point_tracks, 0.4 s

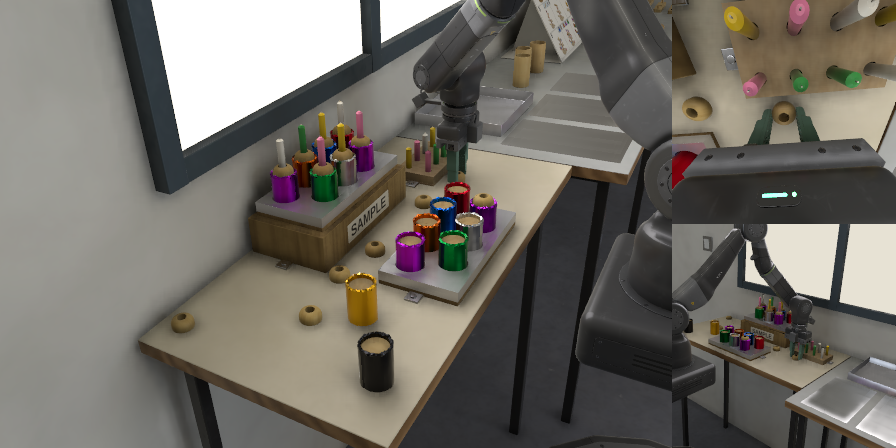R 250 -106 1317, 7 87 50, 52 -45 72, 34. Base. Camera 607, -7 -86 -50
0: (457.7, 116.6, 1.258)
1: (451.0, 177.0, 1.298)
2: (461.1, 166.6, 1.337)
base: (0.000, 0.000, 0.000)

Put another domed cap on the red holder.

0: (458.6, 100.3, 1.215)
1: (452.4, 162.5, 1.258)
2: (461.3, 153.7, 1.291)
